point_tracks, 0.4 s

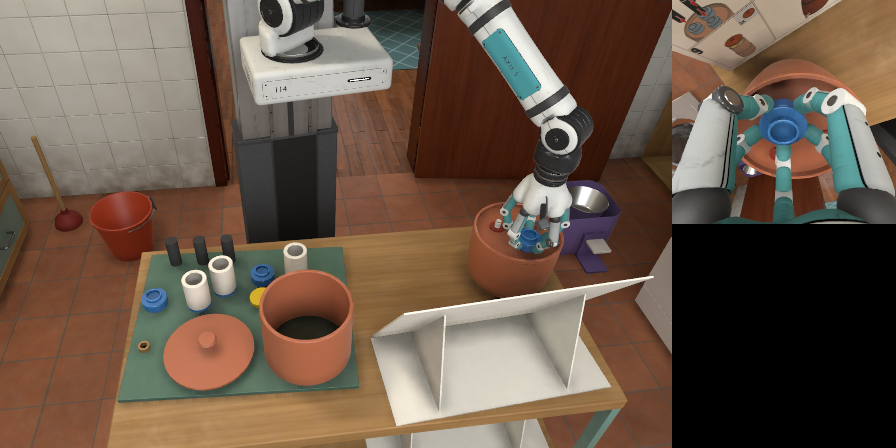R 388 26 1114, -2 74 67, -32 -64 70, 46, tips 0 -31 146, 29 -10 146, 18 24 147, -18 25 146, -30 -10 146. Base. Camera 922, 1 -74 -67
0: (544.0, 189.2, 1.033)
1: (536.9, 246.6, 1.091)
2: (518.6, 225.1, 1.137)
3: (0.000, -0.031, 0.146)
4: (0.029, -0.010, 0.146)
5: (0.018, 0.024, 0.147)
6: (-0.018, 0.025, 0.146)
7: (-0.030, -0.010, 0.146)
base: (0.000, 0.000, 0.000)

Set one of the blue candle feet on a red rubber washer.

0: (543.7, 189.9, 1.034)
1: (523.7, 243.8, 1.098)
2: (531.0, 229.0, 1.131)
3: (0.000, -0.021, 0.142)
4: (0.018, -0.007, 0.142)
5: (0.009, 0.015, 0.142)
6: (-0.010, 0.015, 0.141)
7: (-0.016, -0.009, 0.141)
